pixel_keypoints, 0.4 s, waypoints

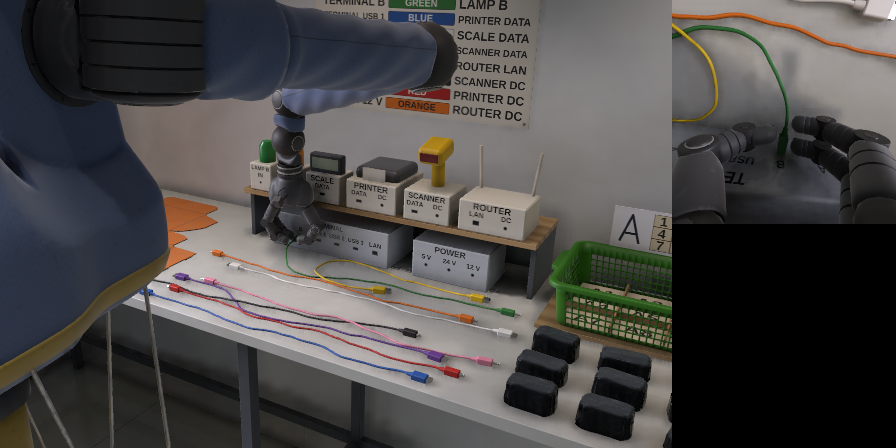R -102 43 1684, 2 89 45, -91 -16 37, 16, tips 0 -20 159, 15 18 160, -15 19 161. Base. Camera 662, 0 -94 -35

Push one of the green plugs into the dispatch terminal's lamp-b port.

R455458500462526502453524499t500504500i500493500m500492500 B500500500
